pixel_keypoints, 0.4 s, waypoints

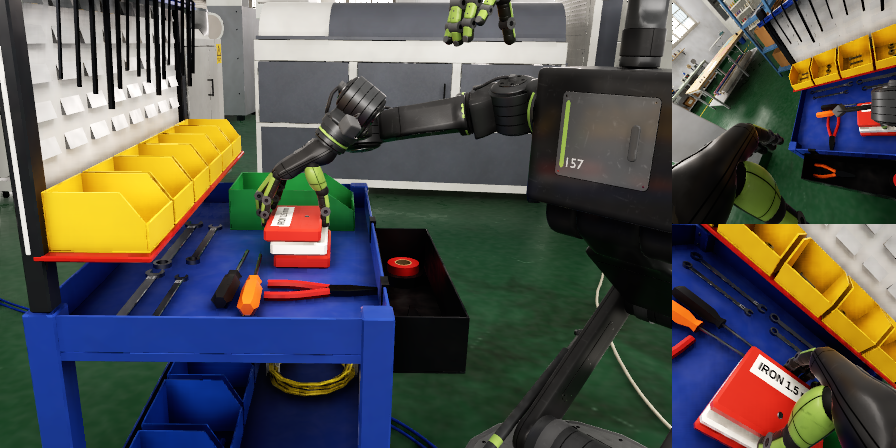R -68 -9 1014, -2 96 29, -100 -2 0, 84, tips 15 -2 125, 21 97 125, 4 97 125, -12 98 122, -27 90 109. L 200 -257 819, -1 96 29, 80 -17 58, 96, tips 15 12 123, 21 -106 124, 4 -106 125, -13 -107 122, -28 -104 102. Camera 1130, 1 -96 -29

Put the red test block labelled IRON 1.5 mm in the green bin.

R459355495485462498432462491t500532499i500481501m500490500r500496500l499503498 L651107500671219500615217500
